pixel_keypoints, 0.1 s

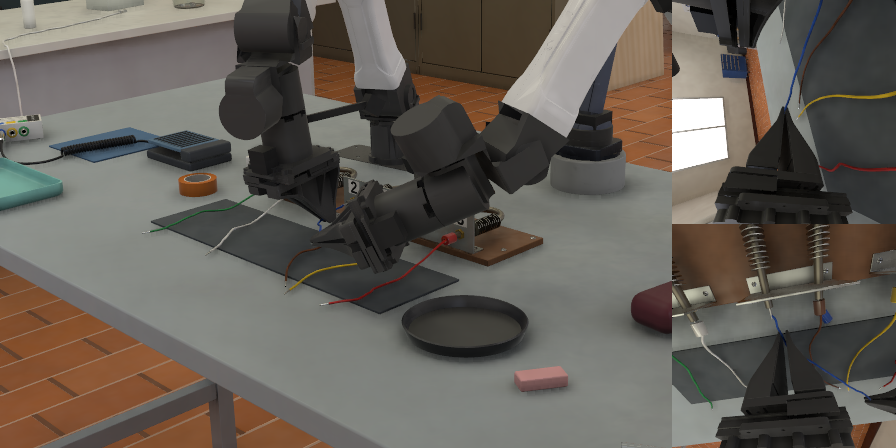R -9 -14 1383, 16 92 36, 69 16 -71, 6. L -17 15 1230, -87 37 32, 45 87 22, 1. Camera 1293, -4 -94 -33

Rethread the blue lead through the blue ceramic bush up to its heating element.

R471346498482479501497484501 L563455494469518499463498500
